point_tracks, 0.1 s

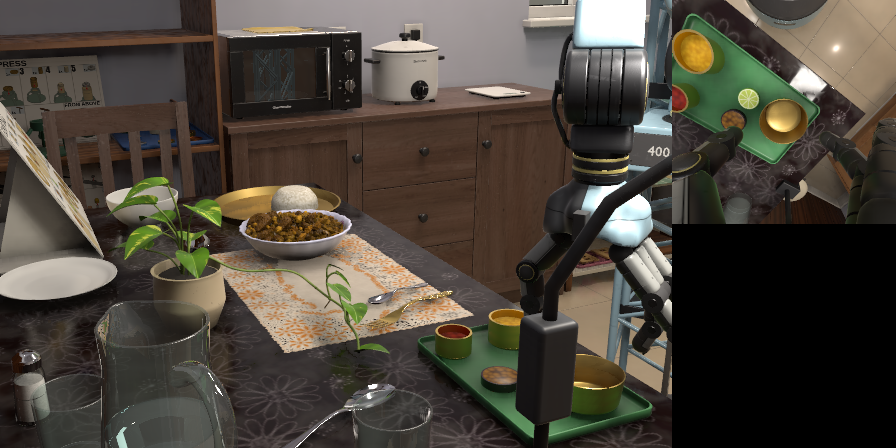R 300 118 927, 4 96 29, 82 13 -55, 104, tips 0 -68 176, 30 121 160, 0 59 178, -30 121 160. Base. Camera 500, -1 -95 -30
0: (595.3, 225.4, 0.892)
1: (538.7, 312.3, 0.961)
2: (643.8, 333.8, 0.893)
3: (0.000, -0.068, 0.176)
4: (0.030, 0.121, 0.160)
5: (0.000, 0.059, 0.178)
6: (-0.030, 0.121, 0.160)
base: (0.000, 0.000, 0.000)

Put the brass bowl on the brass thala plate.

0: (595.0, 237.4, 0.896)
1: (539.4, 323.4, 0.964)
2: (642.5, 345.2, 0.897)
3: (0.000, -0.064, 0.176)
4: (0.030, 0.126, 0.156)
5: (0.000, 0.061, 0.178)
6: (-0.030, 0.126, 0.156)
